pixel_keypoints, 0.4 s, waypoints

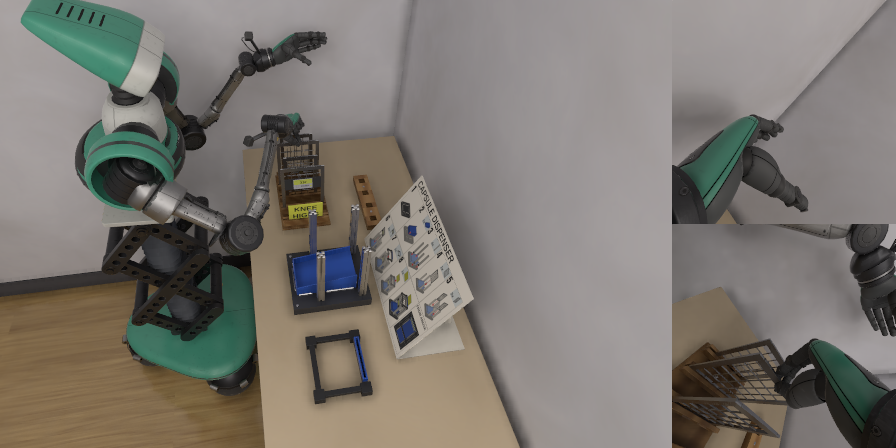R -127 -265 1552, 40 45 80, -23 -80 56, 0, tips 15 40 123, 24 51 126, 6 51 125, -10 42 56, -22 42 51. L -65 -546 1508, 92 29 -25, -37 85 -38, 96, tips 15 12 123, 21 -106 124, 4 -106 125, -13 -107 122, -28 -104 102. Base. Camera 1209, 3 -66 -75

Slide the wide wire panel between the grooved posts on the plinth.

R439306456459348459458341459t509550462i490471482m497474482r501499501l501499501 L444227500 B500501500
